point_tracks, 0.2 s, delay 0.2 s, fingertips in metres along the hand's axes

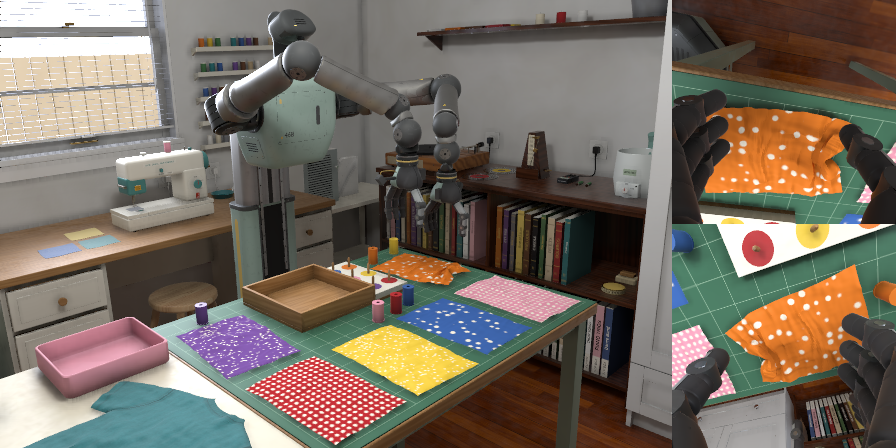R 198 -18 1685, 3 96 27, -49 -22 84, 92, tips 0 -56 145, 23 54 147, 0 54 147, -23 54 147. L 334 14 1846, 4 96 26, 75 15 -65, 92, tips 0 56 145, 23 -53 147, 0 -54 147, -23 -54 147. Base. Camera 624, -4 -96 -27
0: (406.4, 173.8, 1.653)
1: (418.6, 220.7, 1.638)
2: (394.9, 212.3, 1.732)
3 thumb: (0.000, -0.056, 0.145)
4 index: (0.023, 0.054, 0.147)
5 middle: (0.000, 0.054, 0.147)
6 ring: (-0.023, 0.054, 0.147)
10: (445.5, 188.9, 1.814)
11: (461.3, 230.4, 1.809)
12: (429.4, 224.8, 1.882)
13 thumb: (0.000, 0.056, 0.145)
14 index: (0.023, -0.053, 0.147)
15 middle: (0.000, -0.054, 0.147)
16 ring: (-0.023, -0.054, 0.147)
base: (0.000, 0.000, 0.000)

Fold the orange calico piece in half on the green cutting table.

0: (406.8, 174.9, 1.654)
1: (419.6, 221.8, 1.639)
2: (394.8, 213.5, 1.732)
10: (444.5, 189.5, 1.812)
11: (460.4, 231.1, 1.806)
12: (428.5, 225.4, 1.879)
13 thumb: (0.000, 0.056, 0.144)
15 middle: (0.000, -0.054, 0.146)
16 ring: (-0.023, -0.055, 0.146)
